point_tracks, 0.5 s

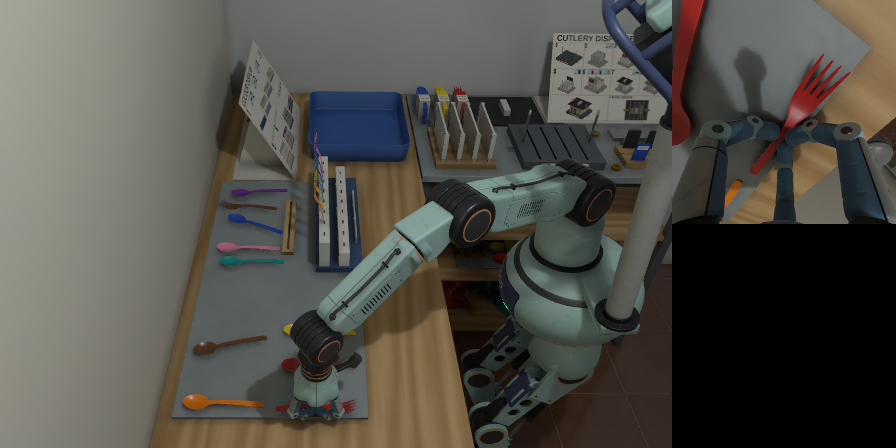R -41 383 1271, -3 72 69, 2 69 -72, 6, tips 0 -14 132, 7 6 129, -8 6 130. Base. Camera 1973, 2 -76 -65
0: (315.3, 377.3, 1.188)
1: (315.0, 403.9, 1.280)
2: (315.0, 415.4, 1.262)
3: (0.000, -0.014, 0.132)
4: (0.007, 0.006, 0.129)
5: (-0.008, 0.006, 0.130)
base: (0.000, 0.000, 0.000)

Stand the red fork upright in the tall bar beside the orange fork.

0: (315.4, 370.3, 1.175)
1: (315.0, 399.1, 1.265)
2: (315.0, 407.9, 1.250)
3: (0.000, -0.007, 0.129)
4: (0.004, 0.003, 0.127)
5: (-0.005, 0.002, 0.128)
